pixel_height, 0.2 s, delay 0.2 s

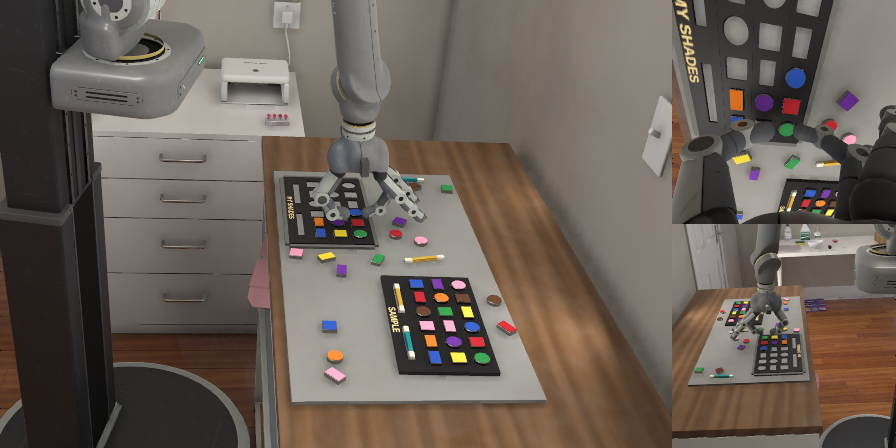R 107 853 1449, 6 100 1, 98 -6 19, 22, tips 0 -24 158, 30 122 159, 0 21 160, -30 119 162. Base. Camera 899, 4 52 86, 100 -8 0

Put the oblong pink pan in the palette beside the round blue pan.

R351242046500482500501t500500500i500501499m500500500r500505495 B500500500
